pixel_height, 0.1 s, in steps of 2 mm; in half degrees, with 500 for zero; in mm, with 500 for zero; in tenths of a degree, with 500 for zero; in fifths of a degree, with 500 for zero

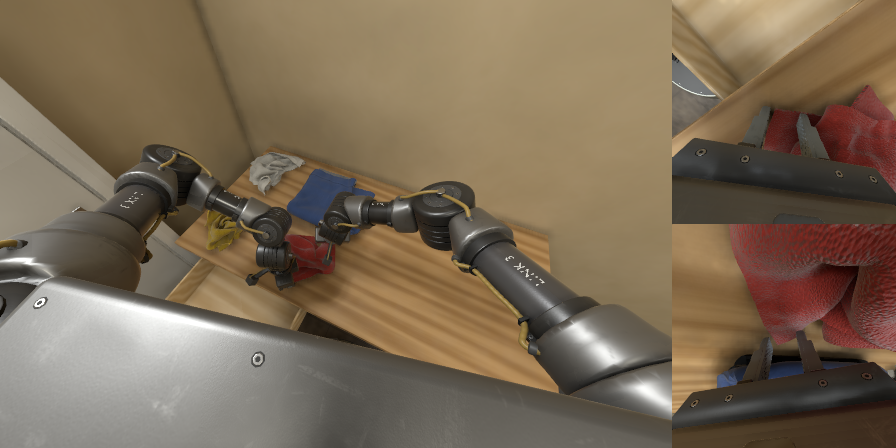R -19 715 412, -7 92 37, -100 -6 -4, 35. L -160 719 267, -2 100 7, -32 -7 95, 39. Base. Head 12 56. Camera 1534, 0 83 56, 100 0 0

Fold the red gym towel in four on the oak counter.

R330239409500500500500 L287277406500500500501 B500500500 E500499
